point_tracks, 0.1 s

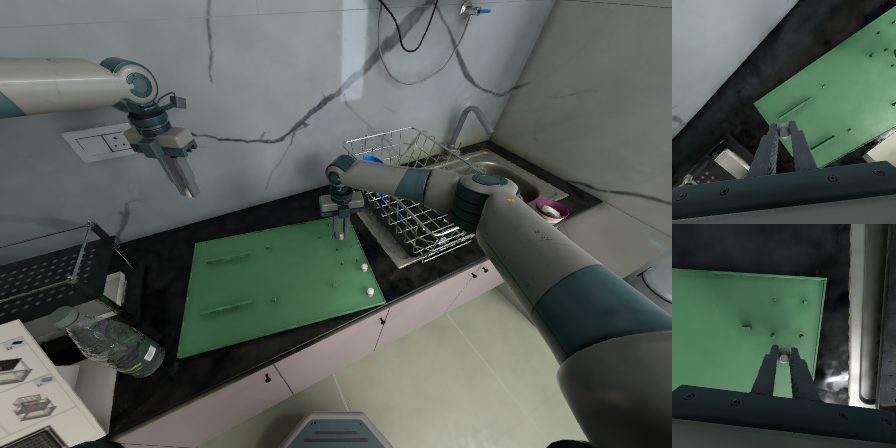R 16 37 839, 0 69 72, 98 -13 12, 20. L -388 -88 642, 0 69 72, 98 13 -12, 20. Base. Head 0 46. Camera 1527, 0 -69 -72
0: (340.3, 208.1, 0.752)
1: (334.1, 234.4, 0.836)
2: (345.3, 232.9, 0.841)
10: (165.4, 148.1, 0.555)
11: (195.2, 190.5, 0.639)
12: (181.5, 188.8, 0.644)
base: (0.000, 0.000, 0.000)
head: (-0.001, 0.801)

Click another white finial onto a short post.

0: (331.3, 197.4, 0.699)
1: (328.7, 226.3, 0.785)
2: (334.8, 225.5, 0.787)
10: (165.3, 148.1, 0.555)
11: (191.7, 190.1, 0.640)
12: (184.8, 189.2, 0.643)
head: (-0.003, 0.801)
